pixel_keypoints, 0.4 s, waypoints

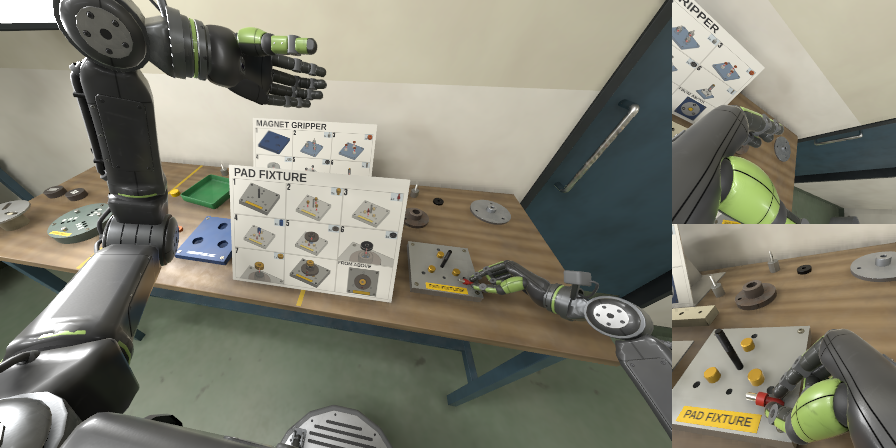R 352 146 563, -72 34 60, 27 -66 70, 0, tips 17 35 124, 16 56 126, 6 44 65, -10 42 58, -22 41 53. L -31 -229 320, 99 10 -1, -4 32 -95, 96, tips 15 12 123, 21 -106 124, 4 -106 125, -13 -107 122, -28 -104 102. Base. Head 10 44. Camera 1430, 0 -72 -69

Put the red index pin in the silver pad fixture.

R699569495640594485637575507t498490500i498514499m500500507r500498506l500498505 L395249499471235499482279499
